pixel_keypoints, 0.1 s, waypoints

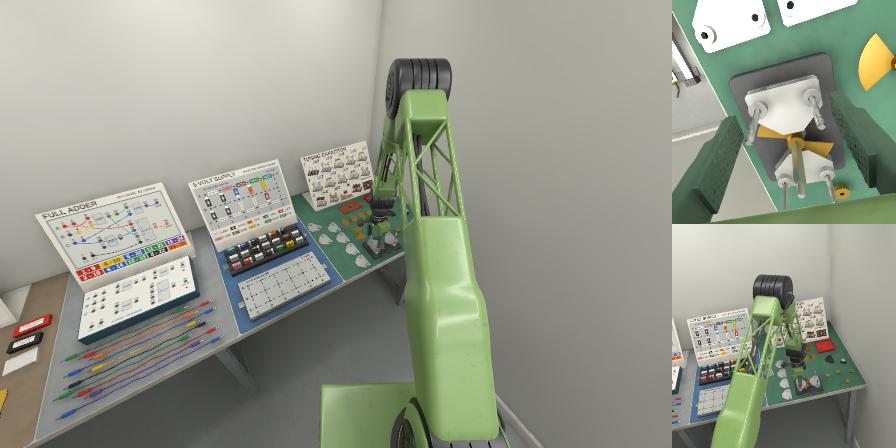R 178 74 1150, 0 72 69, -48 -61 63, 76. Base. Head -1 44. Camera 919, 0 -72 -69

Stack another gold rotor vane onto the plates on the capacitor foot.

R541483476 B500500500 E499500
